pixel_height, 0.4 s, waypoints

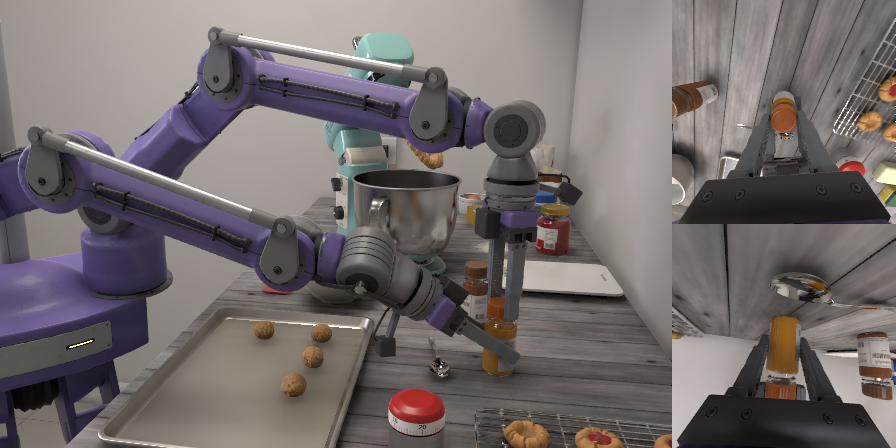R 228 384 785, 80 58 17, -21 0 98, 42. L 226 321 785, 0 100 0, 22 0 -98, 38. Camera 421, 0 26 97, 100 0 0

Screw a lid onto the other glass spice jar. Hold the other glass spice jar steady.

R500346037500498500538 L501304099500502500520
